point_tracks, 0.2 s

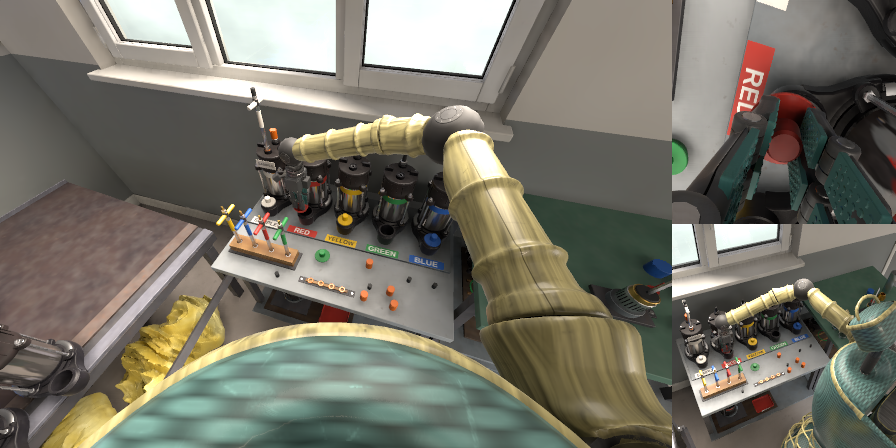R -143 -86 961, 0 65 76, 29 -73 62, 20. Base. Camera 824, 0 -64 -77
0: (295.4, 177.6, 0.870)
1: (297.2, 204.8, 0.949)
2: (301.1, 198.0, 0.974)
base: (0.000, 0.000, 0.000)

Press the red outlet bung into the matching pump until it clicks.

0: (295.6, 178.3, 0.873)
1: (297.7, 204.5, 0.955)
2: (300.8, 199.1, 0.975)
